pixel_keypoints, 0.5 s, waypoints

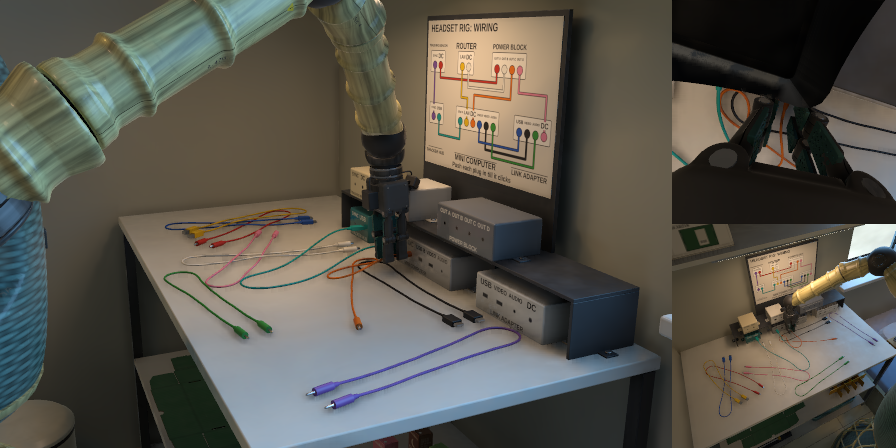R 110 52 1426, 8 96 28, 40 23 -89, 21. Camera 464, -1 -97 -26

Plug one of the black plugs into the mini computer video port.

R549438490544517503561533476
